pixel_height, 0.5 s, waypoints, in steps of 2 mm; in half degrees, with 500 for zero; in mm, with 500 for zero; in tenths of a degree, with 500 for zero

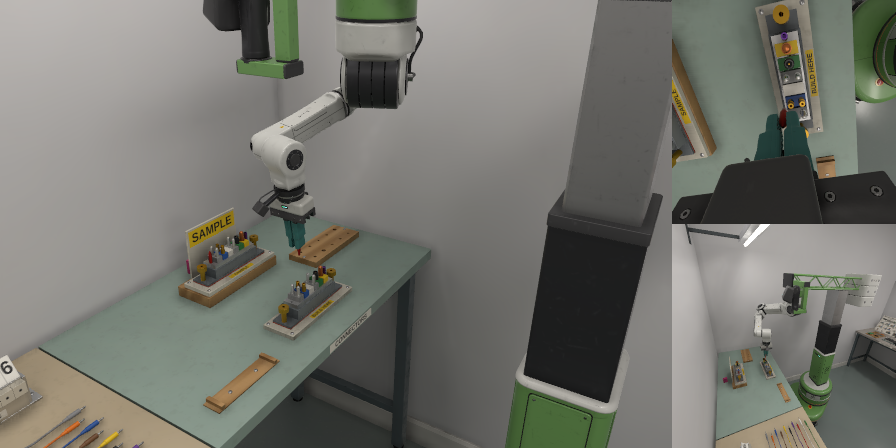R -97 620 1221, 7 99 12, 83 0 -55, 7. Base. Camera 1614, 0 43 90, 100 1 0

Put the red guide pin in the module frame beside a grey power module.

R288278461500499500493 B500500500
